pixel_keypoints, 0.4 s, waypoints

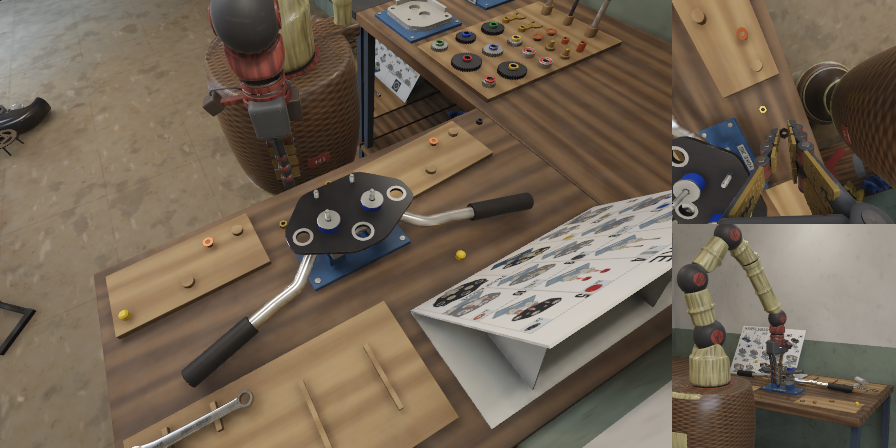R -90 -92 654, 7 57 82, -15 -80 58, 12. Camera 1422, -7 -57 -82

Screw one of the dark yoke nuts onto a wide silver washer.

R450325324466425358461413349
